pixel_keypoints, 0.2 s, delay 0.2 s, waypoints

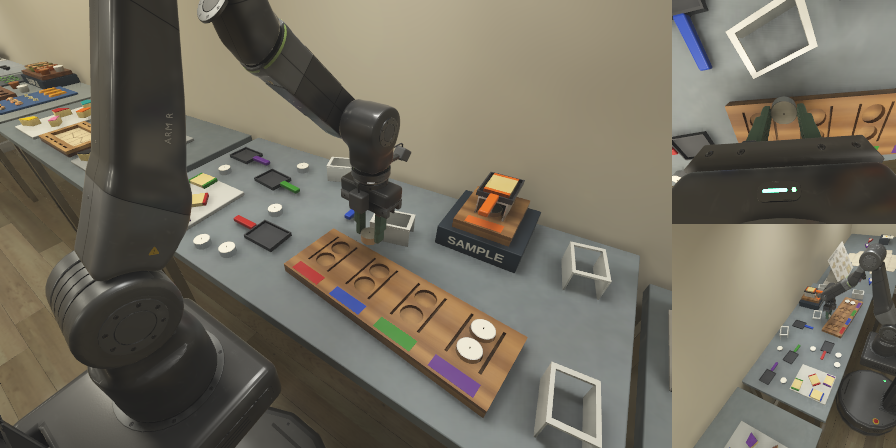R 70 15 681, 5 78 63, 73 40 -56, 37. Base. Camera 512, -5 -78 -62

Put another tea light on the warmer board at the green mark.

R570471388553540401576558401 B499500500
